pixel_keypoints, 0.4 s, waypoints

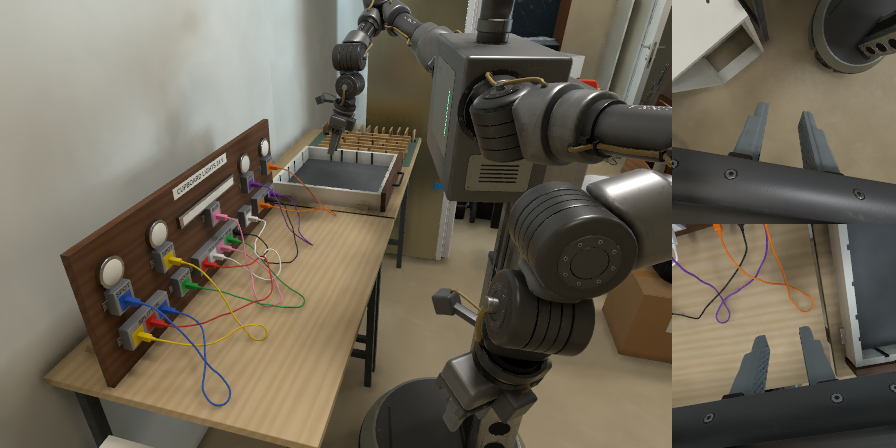R -9 -241 1420, -25 81 53, 26 -47 84, 32. L 161 233 547, -11 73 67, 91 -20 37, 32. Base. Camera 1572, 0 -87 -49

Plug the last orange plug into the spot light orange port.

done
